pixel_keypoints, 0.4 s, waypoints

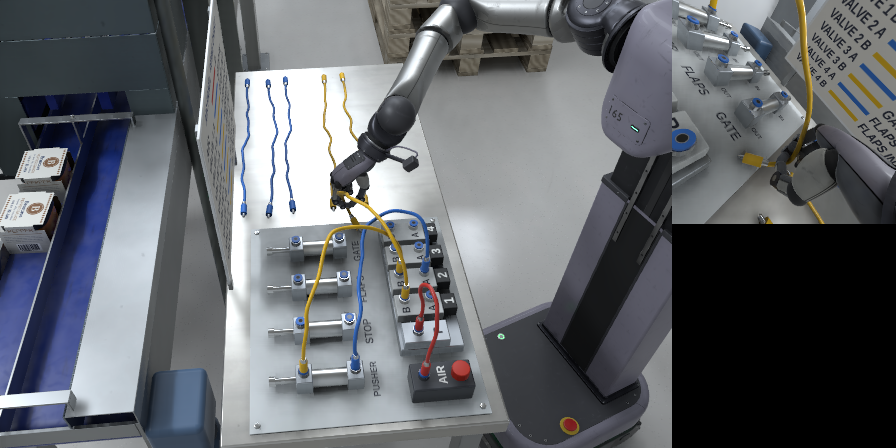R 27 -33 1208, 4 78 63, -96 21 -19, 0, tips 14 35 91, 17 42 92, 5 38 52, -8 36 47. Base. Camera 893, -1 -69 -73

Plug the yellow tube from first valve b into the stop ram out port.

R509389519517464518507466518t502510494i501491493r500499501 B500500500
